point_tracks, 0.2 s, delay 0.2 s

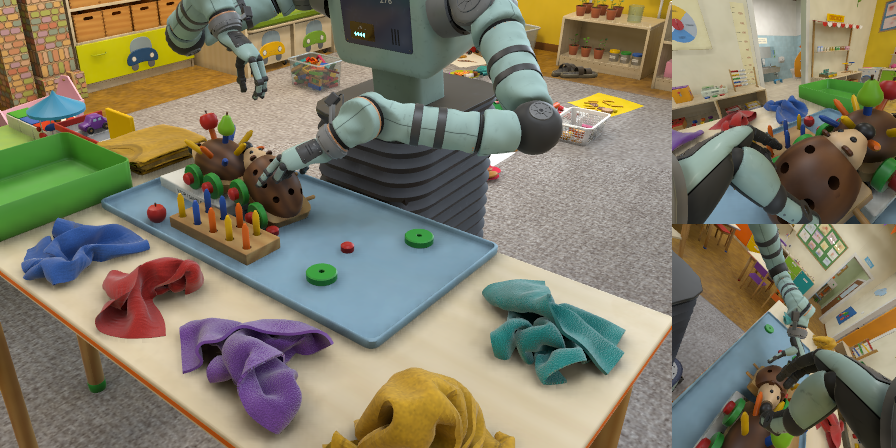R -167 -262 1316, 1 88 48, 63 36 -69, 40, tips 13 13 104, 20 66 106, 5 66 105. L -100 -88 1248, -39 44 81, 79 -30 54, 58, tips 12 9 103, 13 -88 104, 5 -36 62. Base. Camera 609, -1 -88 -47
0: (245.0, 26.7, 1.259)
1: (241.7, 85.6, 1.337)
2: (258.2, 92.6, 1.296)
3: (0.013, 0.013, 0.104)
4: (0.020, 0.066, 0.106)
5: (0.005, 0.066, 0.105)
10: (303.9, 141.1, 1.151)
11: (298.3, 170.4, 1.269)
12: (263.3, 181.4, 1.227)
13: (0.012, 0.009, 0.103)
14: (0.013, -0.088, 0.104)
15: (0.005, -0.036, 0.062)
base: (0.000, 0.000, 0.000)

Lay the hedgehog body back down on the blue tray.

0: (245.1, 26.8, 1.259)
1: (241.7, 85.7, 1.337)
2: (258.2, 92.7, 1.296)
10: (303.7, 141.2, 1.151)
11: (295.2, 171.4, 1.266)
12: (266.3, 180.4, 1.231)
13: (0.013, 0.000, 0.104)
14: (0.012, -0.078, 0.105)
